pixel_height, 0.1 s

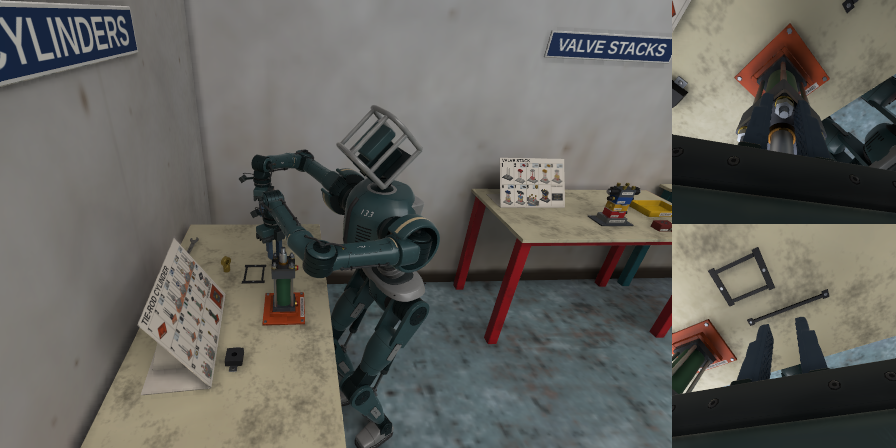R -262 718 1378, -1 100 0, 5 0 100, 25. L -178 740 1106, 0 100 1, 74 -1 67, 24. Base. Camera 967, 2 48 88, 100 -5 0

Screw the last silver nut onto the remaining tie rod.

R262211249 L274253227500476500500 B500500500
